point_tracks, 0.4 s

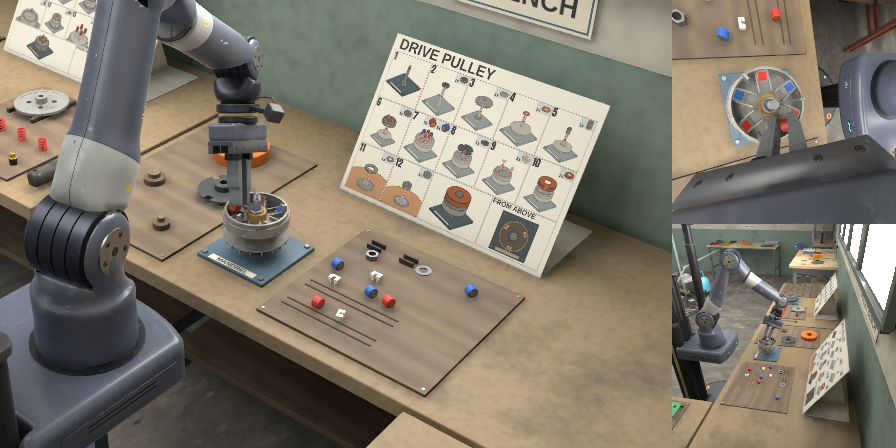R -157 -42 1712, 1 99 10, -43 9 -90, 13. Base. Camera 1000, 5 -84 -54
0: (237.2, 122.7, 1.700)
1: (243.7, 196.2, 1.727)
2: (233.2, 197.6, 1.698)
base: (0.000, 0.000, 0.000)

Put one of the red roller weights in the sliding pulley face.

0: (224.2, 121.8, 1.680)
1: (240.4, 192.6, 1.721)
2: (235.1, 196.7, 1.694)
